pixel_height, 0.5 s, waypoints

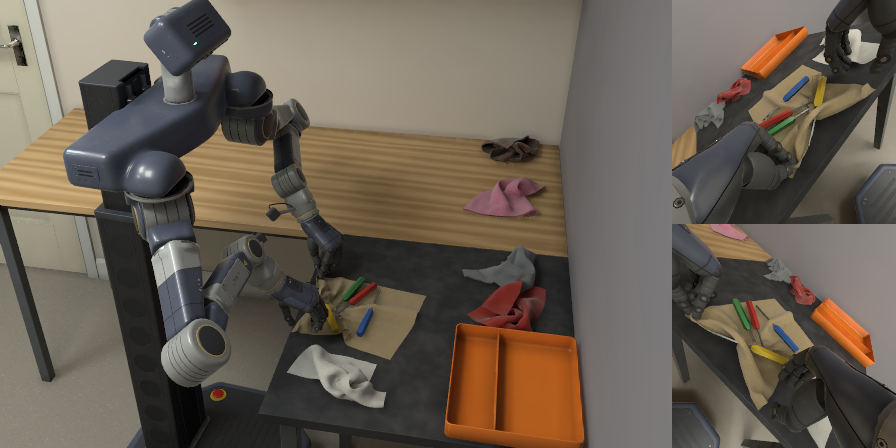R -89 1087 1311, 0 100 9, 100 0 5, 33, tips 15 23 124, 21 71 125, 4 71 125, -13 71 122, -27 73 109. L -49 1102 1514, -5 100 -7, -84 0 55, 0, tips 16 -45 124, 24 -50 126, 4 -46 125, -13 -47 122, -27 -49 109. Base. Camera 1129, -1 54 84, 100 1 0

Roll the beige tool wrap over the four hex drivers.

R305313060500498500501t500499500i500500500m500500500r500500500l500500500 Lt502481491i496514494m501505498r500500500 B500500500
